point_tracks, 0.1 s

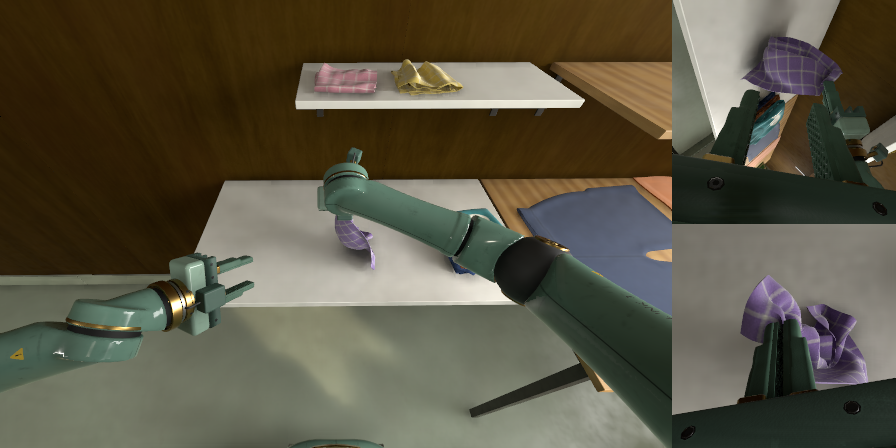R 18 -49 660, 0 4 100, 100 -1 0, 2. L -168 91 494, 49 -16 86, 1 -98 -19, 39. Base. Head 0 48. Camera 1406, 0 -67 -74
0: (343.9, 196.5, 0.540)
1: (337.7, 203.1, 0.660)
2: (346.7, 203.0, 0.660)
10: (180.0, 298.0, 0.391)
11: (243.3, 256.9, 0.488)
12: (245.1, 287.0, 0.499)
base: (0.000, 0.000, 0.000)
head: (0.002, 0.836)

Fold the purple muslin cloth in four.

0: (344.2, 189.0, 0.525)
1: (338.2, 197.1, 0.645)
2: (346.5, 197.1, 0.645)
10: (173.9, 291.1, 0.377)
11: (240.4, 250.2, 0.474)
12: (242.3, 281.3, 0.485)
